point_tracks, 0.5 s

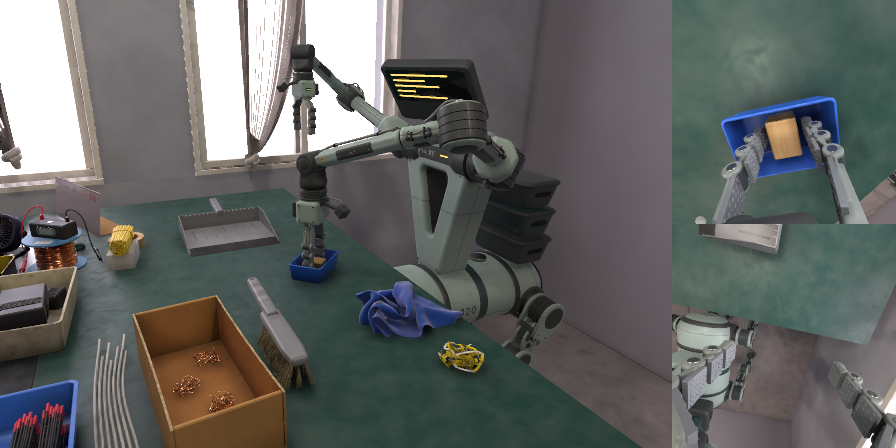R -103 -298 1565, 0 95 32, -41 -29 86, 116. L -52 94 1148, 0 95 32, 35 -30 89, 49. Camera 1244, 0 -95 -32
0: (302.6, 93.0, 1.526)
1: (311.2, 133.9, 1.506)
2: (296.1, 128.6, 1.623)
10: (312.5, 214.6, 1.109)
11: (318.6, 257.2, 1.178)
12: (307.3, 268.1, 1.117)

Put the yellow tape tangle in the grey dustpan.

10: (314.9, 189.9, 1.083)
11: (321.2, 234.5, 1.156)
12: (309.1, 245.4, 1.088)
